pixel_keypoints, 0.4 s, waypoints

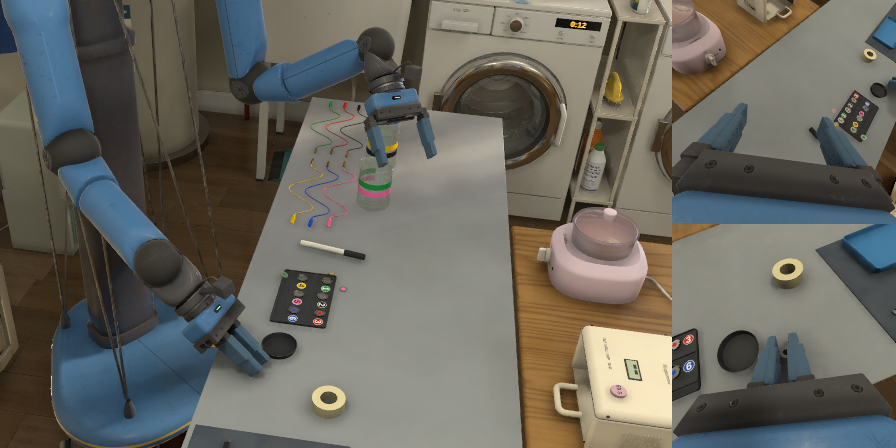R -129 223 1351, 68 72 14, -37 50 -78, 15. L 134 -131 1592, 26 96 -15, -91 19 -36, 94. Camera 967, 6 -83 -56

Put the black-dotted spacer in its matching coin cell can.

R369618499425689498416706500 L552309500
